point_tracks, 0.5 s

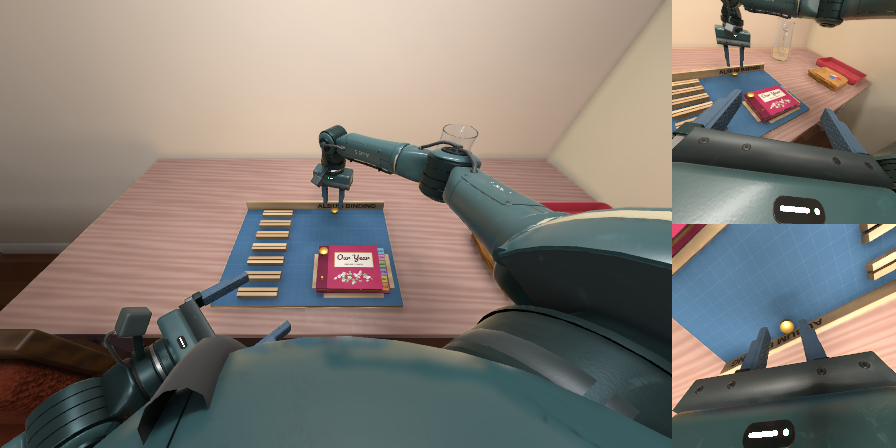R -9 -73 730, -1 69 73, -96 -22 19, 40. L -122 127 361, 68 -37 63, 72 50 -49, 110. Base. Head -27 46. Camera 1332, 0 -69 -72
0: (332.4, 168.7, 0.643)
1: (341.1, 202.4, 0.724)
2: (323.5, 198.7, 0.736)
10: (174.7, 357.6, 0.285)
11: (283.7, 331.8, 0.329)
12: (238.7, 277.0, 0.392)
base: (0.000, 0.000, 0.000)
head: (-0.466, 0.811)

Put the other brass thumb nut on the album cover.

0: (333.4, 172.1, 0.677)
1: (342.1, 202.2, 0.764)
2: (324.4, 202.0, 0.764)
10: (174.7, 357.7, 0.285)
11: (283.7, 331.9, 0.329)
12: (238.8, 277.1, 0.392)
head: (-0.465, 0.810)
